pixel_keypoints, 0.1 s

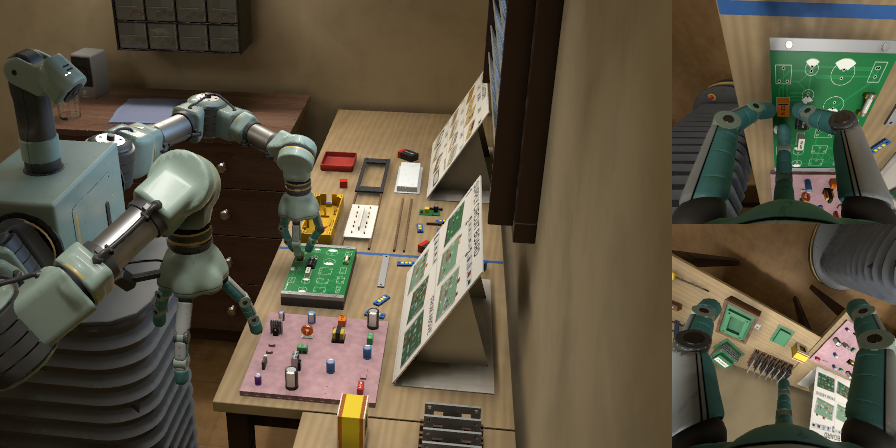R -191 159 1153, 0 89 46, 14 -45 88, 142, tips 0 -82 147, 71 41 147, -71 41 147. L -84 57 1940, 1 88 47, 92 -19 34, 22, tips 0 19 147, 17 -10 147, -16 -9 146. Base. Camera 984, 0 -89 -46

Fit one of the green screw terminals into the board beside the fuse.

R356557500 L468466482477532482462537483t500500500i500500500m500500500 B500500500
